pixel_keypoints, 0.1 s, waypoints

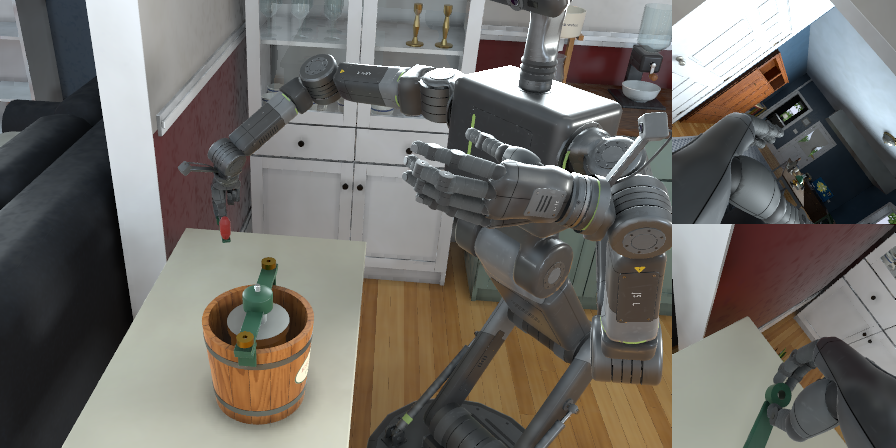R -304 -18 1737, 0 92 38, -26 -37 89, 21, tips 16 29 124, 23 65 125, 6 65 125, -10 42 56, -22 42 51. L 126 -88 728, -73 -49 48, 64 -26 72, 96, tips 15 12 123, 21 -106 124, 4 -106 125, -13 -107 122, -28 -104 102. Base. Camera 964, 4 -87 -50

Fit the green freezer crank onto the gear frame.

R383424453389494459387488451t501513497i499493499m501494498r500500500l501499500 L705457500636369500583396499 B500501500
